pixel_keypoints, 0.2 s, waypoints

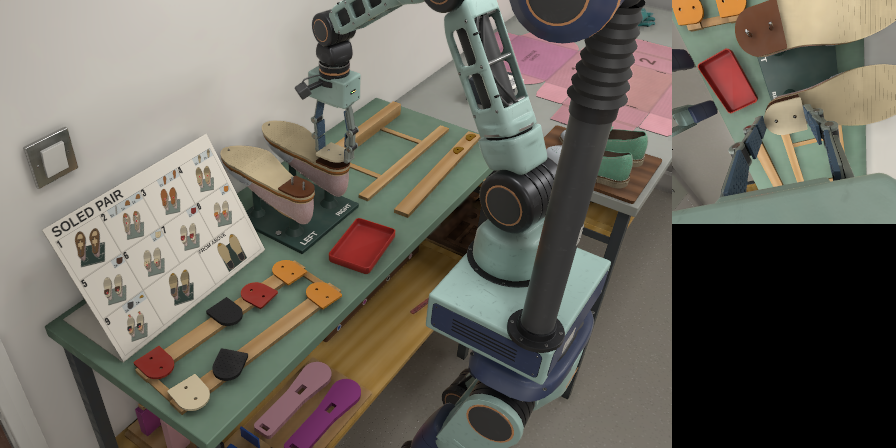R -3 -170 1541, 0 78 62, -80 -37 47, 66. Base. Camera 1006, 0 -78 -62

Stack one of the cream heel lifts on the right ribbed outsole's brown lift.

R497316503512397504483379501
